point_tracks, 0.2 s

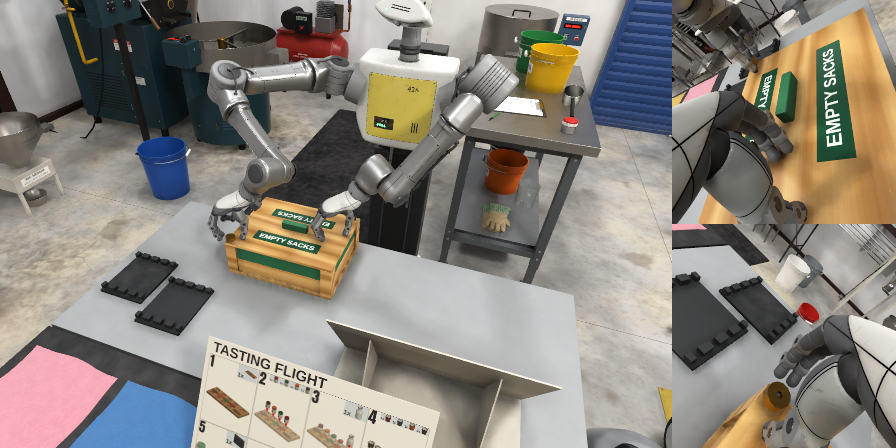R -297 32 1261, -3 80 60, -99 -8 7, 45, tips 14 20 134, 26 82 135, 7 82 135, -11 44 71. L -8 23 1286, -3 80 60, 99 -4 11, 51, tips 13 -16 134, 25 -83 135, 7 -83 135, -11 -84 131. Base. Camera 918, 2 -80 -60
0: (225.0, 199.2, 1.189)
1: (241.5, 235.4, 1.259)
2: (219.0, 233.4, 1.264)
3: (0.014, 0.020, 0.134)
4: (0.026, 0.082, 0.135)
5: (0.007, 0.082, 0.135)
6: (-0.011, 0.044, 0.071)
10: (333.5, 196.3, 1.215)
11: (344.2, 230.5, 1.290)
12: (319.9, 231.6, 1.283)
13: (0.013, -0.016, 0.134)
14: (0.025, -0.083, 0.135)
15: (0.007, -0.083, 0.135)
16: (-0.011, -0.084, 0.131)
base: (0.000, 0.000, 0.000)

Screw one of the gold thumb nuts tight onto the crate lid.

0: (224.1, 199.6, 1.188)
1: (241.3, 235.0, 1.260)
2: (218.0, 234.9, 1.259)
3: (0.013, 0.020, 0.134)
4: (0.025, 0.081, 0.135)
10: (333.7, 197.2, 1.217)
11: (343.7, 231.4, 1.292)
12: (320.3, 232.3, 1.284)
13: (0.013, -0.019, 0.134)
